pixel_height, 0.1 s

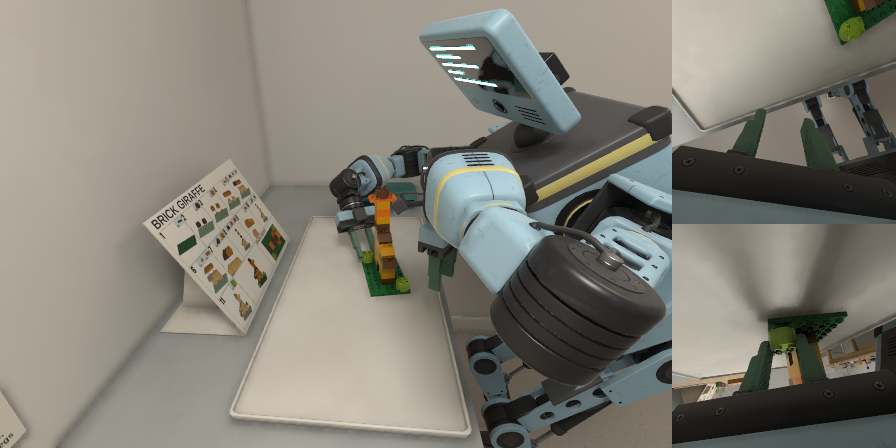R 61 491 824, 24 69 -68, 94 0 34, 30. L 179 386 550, 1 100 1, 65 -1 76, 44. Base. Camera 531, -2 44 90, 100 5 0

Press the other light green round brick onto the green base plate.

R366253034500500500489 L441275145 B500500500
